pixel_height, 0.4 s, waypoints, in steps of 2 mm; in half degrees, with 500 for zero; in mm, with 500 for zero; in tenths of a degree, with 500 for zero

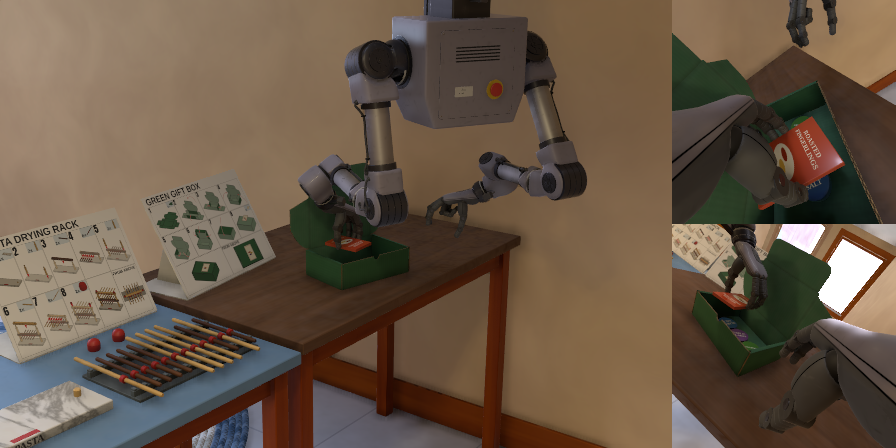R 313 776 2602, -34 94 -1, -88 -31 37, 74, tips 15 2 125, 25 91 125, 5 92 125, -11 40 66, -27 38 59. L 32 793 2531, 9 100 0, -61 5 -79, 70, tips 15 -5 125, 24 -89 125, 5 -90 125, -15 -90 122, -36 -84 110. Base. Camera 1707, 0 28 96, 100 0 0

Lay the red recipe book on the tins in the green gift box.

R442226466500500500501t500499500i500500501m500500500r500501499l500500500 L351253433500506500485t501478499i499512500m500506500r500503500l500500500
